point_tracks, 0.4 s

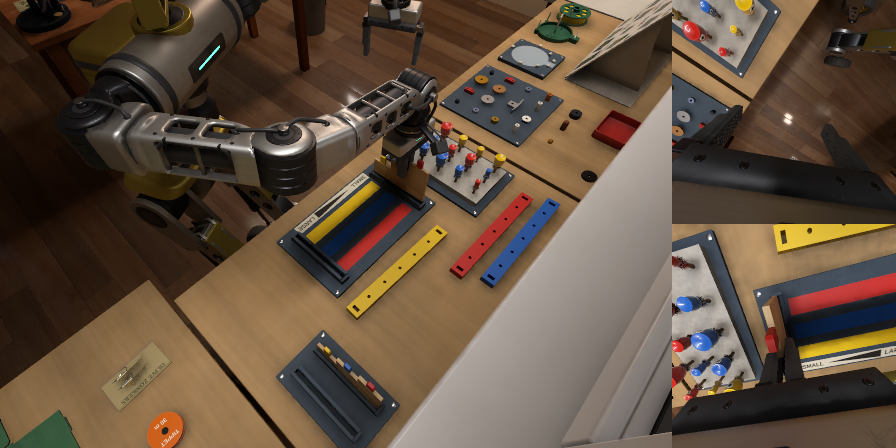R 150 -118 845, 5 58 81, -70 60 -38, 5. L 132 -414 931, 2 56 83, -94 -28 21, 110. Base. Camera 1527, -2 -56 -83
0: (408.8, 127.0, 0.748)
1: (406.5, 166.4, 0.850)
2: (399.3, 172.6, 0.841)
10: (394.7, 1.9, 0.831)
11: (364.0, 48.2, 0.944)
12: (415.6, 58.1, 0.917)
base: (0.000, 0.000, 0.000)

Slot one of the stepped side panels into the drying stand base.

0: (408.6, 128.4, 0.751)
1: (406.1, 168.4, 0.852)
2: (400.3, 173.5, 0.844)
10: (394.7, 1.8, 0.831)
11: (363.9, 48.1, 0.944)
12: (415.5, 58.0, 0.917)
